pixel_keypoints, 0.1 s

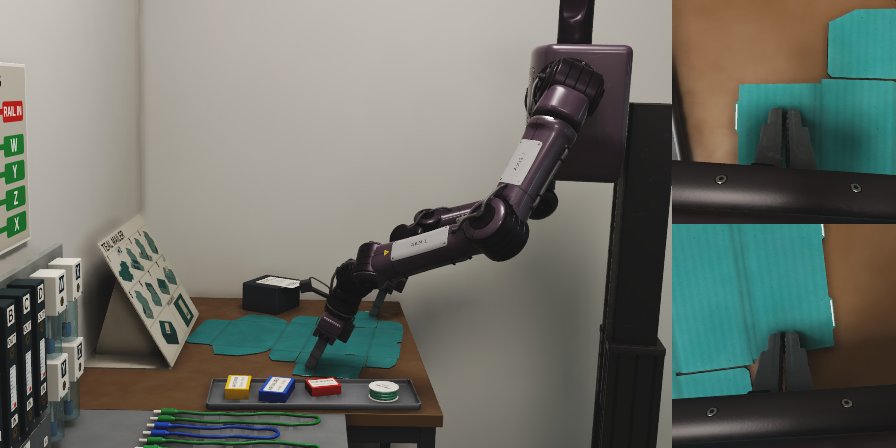R 101 228 2173, -38 90 21, 18 -15 97, 3. L -51 292 1754, -45 87 22, 18 -15 97, 3. Base. Camera 589, 3 -99 -16

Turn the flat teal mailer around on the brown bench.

R555562498538626496539622500 L499617498475684500472690497 B500500500
